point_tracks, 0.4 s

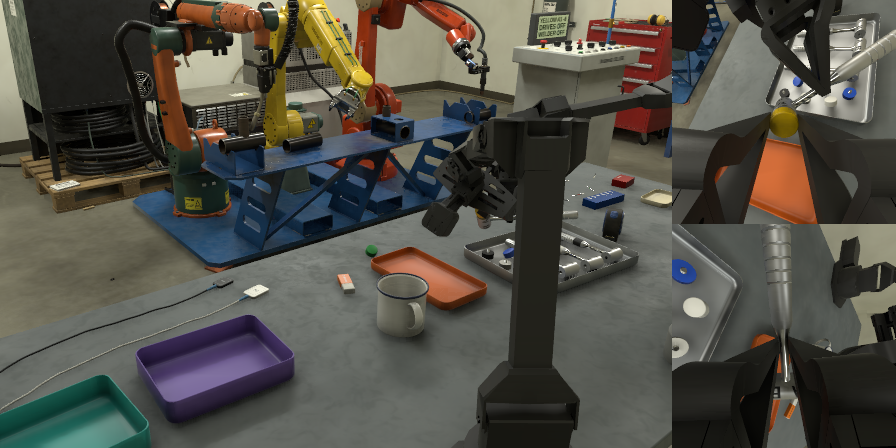R 323 -15 1175, -18 90 -40, -29 -44 -85, 7. L 268 -27 1153, 31 39 87, 69 53 -49, 23. Camera 582, 1 -92 -39
0: (511.6, 160.2, 1.223)
1: (507.5, 218.2, 1.186)
2: (506.6, 211.7, 1.163)
10: (472.4, 179.2, 1.049)
11: (489.9, 214.8, 1.142)
12: (470.9, 202.5, 1.163)

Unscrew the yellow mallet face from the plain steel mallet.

0: (511.4, 160.1, 1.223)
1: (507.2, 217.2, 1.184)
2: (506.5, 212.4, 1.167)
10: (473.0, 179.1, 1.049)
11: (489.6, 206.1, 1.149)
12: (471.6, 210.6, 1.157)
